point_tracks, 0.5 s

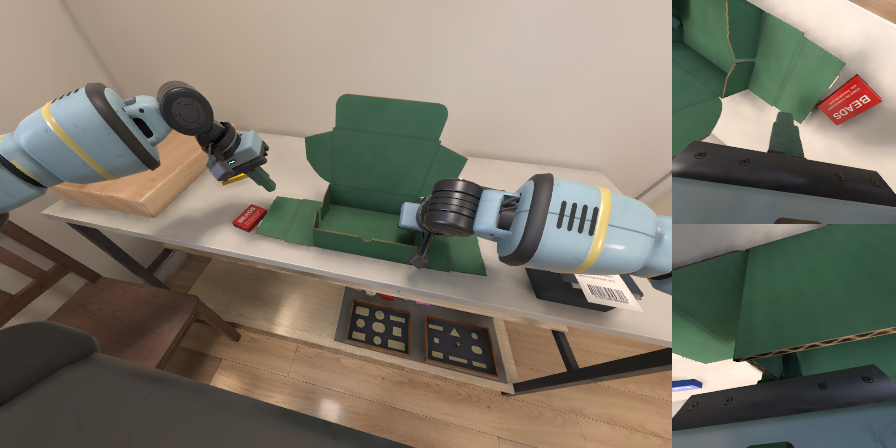R 193 4 540, 9 13 99, -98 -17 11, 2. L -155 -91 523, 41 46 79, -91 25 33, 0. Base. Camera 429, 0 -67 -74
0: (431.8, 217.0, 0.421)
1: (419.8, 225.6, 0.539)
2: (410.3, 224.0, 0.541)
10: (227.9, 147.1, 0.428)
11: (265.1, 185.6, 0.526)
12: (272.0, 182.9, 0.520)
base: (0.000, 0.000, 0.000)

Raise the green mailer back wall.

0: (439.6, 220.2, 0.422)
1: (420.2, 226.8, 0.542)
2: (412.1, 224.8, 0.542)
10: (221.6, 172.4, 0.487)
11: (258.4, 202.6, 0.582)
12: (264.3, 199.9, 0.575)
